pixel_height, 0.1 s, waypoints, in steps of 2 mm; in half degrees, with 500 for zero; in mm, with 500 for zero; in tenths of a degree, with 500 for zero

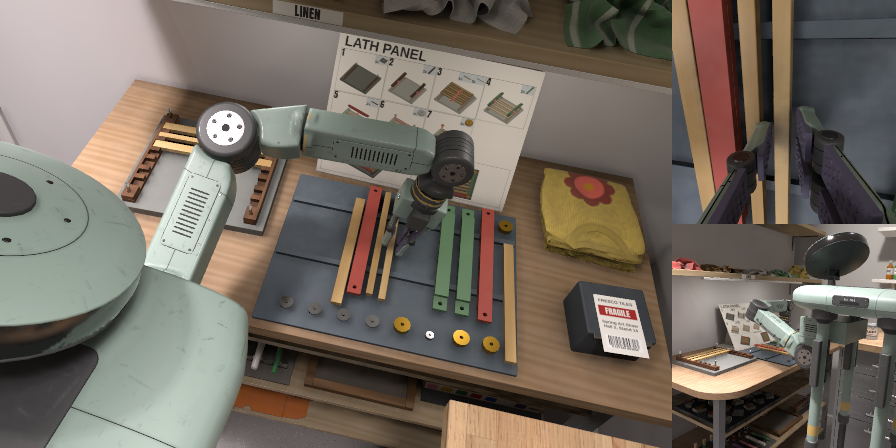R 187 842 651, -22 97 5, 95 22 -20, 19. Base. Camera 1682, 6 77 63, 100 -8 0

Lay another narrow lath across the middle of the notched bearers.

R394240419500500500500 B500500500
